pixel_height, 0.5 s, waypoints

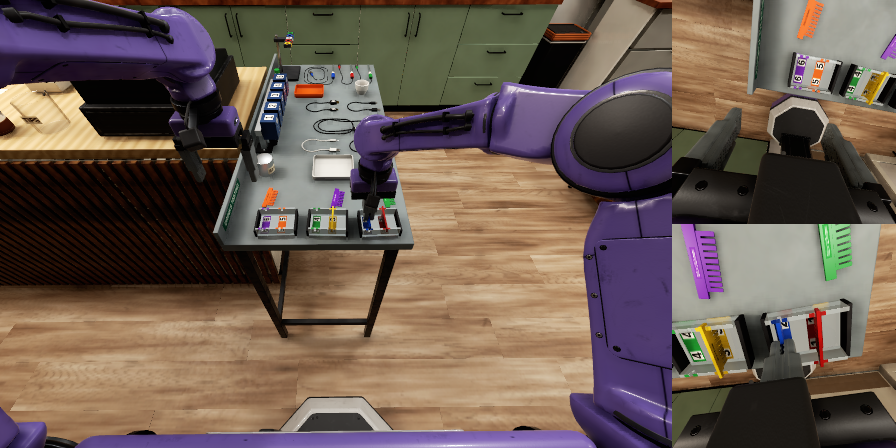R 80 499 431, 0 100 0, 100 0 5, 3. L -210 345 401, 0 100 0, 100 0 1, 94. Camera 551, 0 78 62, 100 0 0

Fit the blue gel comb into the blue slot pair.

R367216039500500500497 L226172205
